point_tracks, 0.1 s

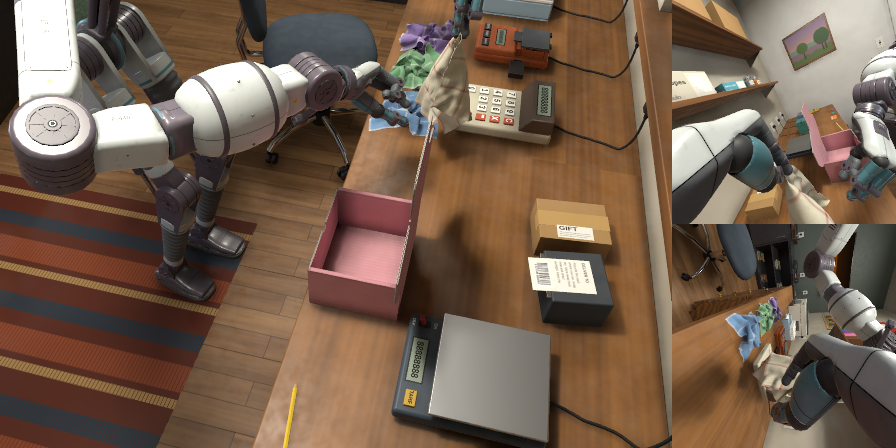R 137 -237 1280, 78 46 42, 16 -79 59, 18, tips 22 31 154, 22 85 155, 9 54 93. L 243 -382 1210, -13 91 38, -10 -40 91, 0, tips 10 -54 150, 27 -56 152, 9 -56 78. Base. Camera 1743, 0 -66 -75
0: (356.5, 76.7, 1.230)
1: (399.9, 115.5, 1.269)
2: (401.6, 102.9, 1.292)
3: (0.022, 0.031, 0.154)
4: (0.022, 0.085, 0.155)
5: (0.009, 0.054, 0.093)
10: (471.4, -37.0, 1.164)
11: (457.2, 28.1, 1.219)
12: (460.0, 29.2, 1.201)
13: (0.010, -0.054, 0.150)
14: (0.027, -0.056, 0.152)
15: (0.009, -0.056, 0.078)
base: (0.000, 0.000, 0.000)

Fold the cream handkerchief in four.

0: (359.1, 79.0, 1.235)
1: (405.8, 113.5, 1.270)
2: (405.7, 101.7, 1.294)
3: (0.022, 0.032, 0.153)
5: (0.008, 0.054, 0.093)
10: (471.4, -37.0, 1.164)
11: (457.1, 28.1, 1.219)
12: (460.1, 29.2, 1.201)
13: (0.024, -0.069, 0.146)
14: (0.029, -0.043, 0.146)
